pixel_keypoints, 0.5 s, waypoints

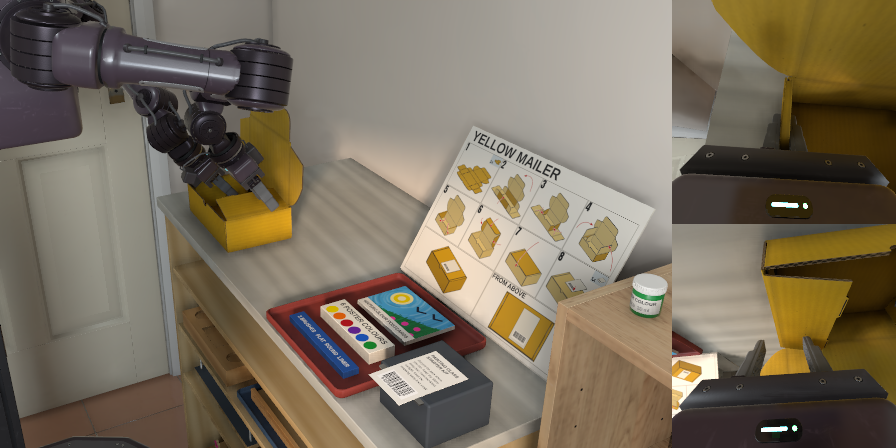R -140 -51 1597, 48 65 59, -46 -39 80, 54. L -237 -72 1799, 56 56 61, 48 39 -79, 9. Base. Camera 748, 0 -90 -44

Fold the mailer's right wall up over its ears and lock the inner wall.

R398440517436509519424489515 L359408501397458502393452499 B500500500
